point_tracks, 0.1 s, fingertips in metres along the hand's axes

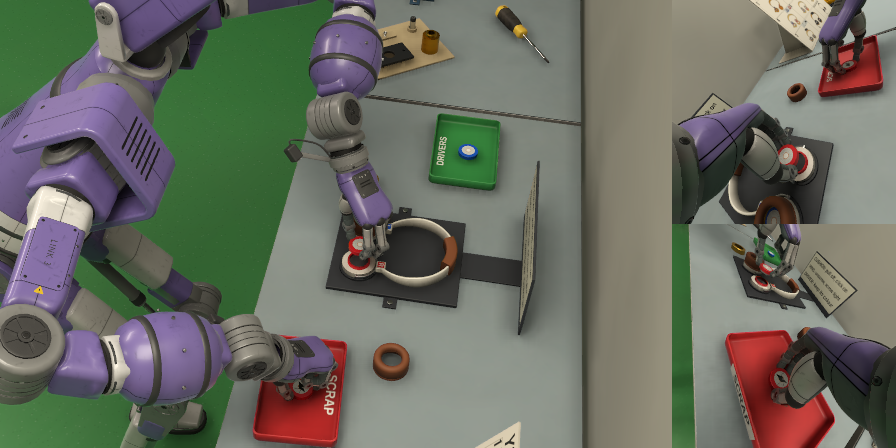R -53 246 1487, -4 68 73, 82 -40 42, 30, tips 15 24 124, 24 69 126, 6 69 125, -10 43 56. L 40 32 1629, -3 68 73, -58 -61 54, 30, tips 15 -23 124, 24 -68 125, 6 -68 125, -10 -43 56. Base. Camera 1274, 3 -68 -73
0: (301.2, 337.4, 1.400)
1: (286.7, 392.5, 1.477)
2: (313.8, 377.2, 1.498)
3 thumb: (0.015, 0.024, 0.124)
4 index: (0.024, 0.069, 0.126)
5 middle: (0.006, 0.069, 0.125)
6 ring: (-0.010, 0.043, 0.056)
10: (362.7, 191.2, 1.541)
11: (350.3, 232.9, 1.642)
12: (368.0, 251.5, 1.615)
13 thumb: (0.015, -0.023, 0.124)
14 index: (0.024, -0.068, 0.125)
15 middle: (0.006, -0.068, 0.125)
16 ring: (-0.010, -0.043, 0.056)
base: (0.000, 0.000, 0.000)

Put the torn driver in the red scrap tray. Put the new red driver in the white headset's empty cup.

0: (301.3, 337.4, 1.401)
1: (291.0, 390.2, 1.481)
2: (310.1, 379.5, 1.495)
3 thumb: (0.016, 0.040, 0.120)
4 index: (0.023, 0.061, 0.123)
5 middle: (0.006, 0.063, 0.123)
6 ring: (-0.010, 0.042, 0.056)
10: (362.6, 191.9, 1.542)
11: (352.9, 236.4, 1.639)
12: (365.3, 249.3, 1.620)
13 thumb: (0.016, -0.038, 0.121)
14 index: (0.022, -0.060, 0.123)
15 middle: (0.007, -0.062, 0.123)
